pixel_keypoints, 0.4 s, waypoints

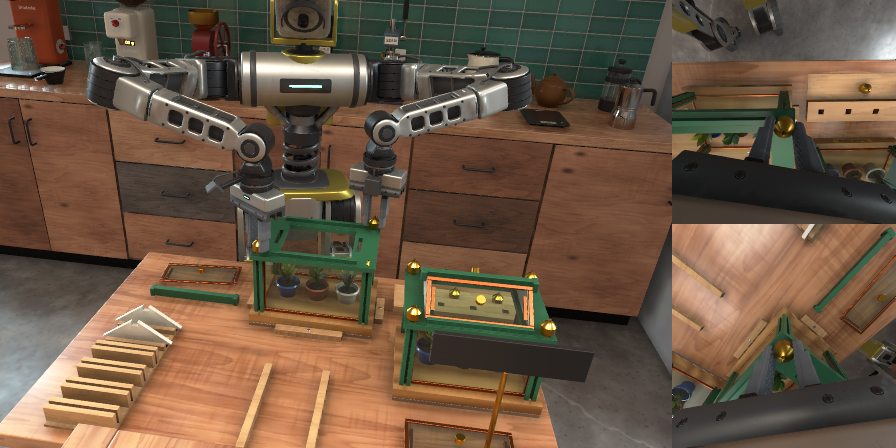R -154 38 1103, -4 89 46, -72 -34 61, 23. L 84 -8 1213, -4 89 46, 93 20 -31, 24. Base. Camera 735, 5 -89 -46

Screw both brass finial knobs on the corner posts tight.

R420443500422530504422523496 L541416500540495499535490501 B500500500
